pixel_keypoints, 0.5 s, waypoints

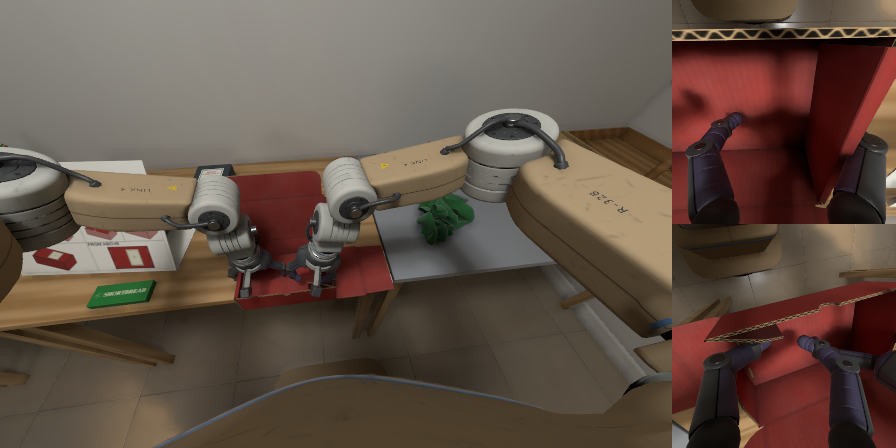R -69 137 552, -29 58 76, -95 -25 -17, 30, tips 0 -23 146, 0 23 146. L -200 141 606, -5 52 85, -99 10 -12, 97, tips 0 56 146, 0 -57 146. Base. Head -7 51. Camera 1379, 0 -63 -78

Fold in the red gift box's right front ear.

R485546502484582507461578498t500501500 L416554507406582505447575506t500498501i500501501 B500499500
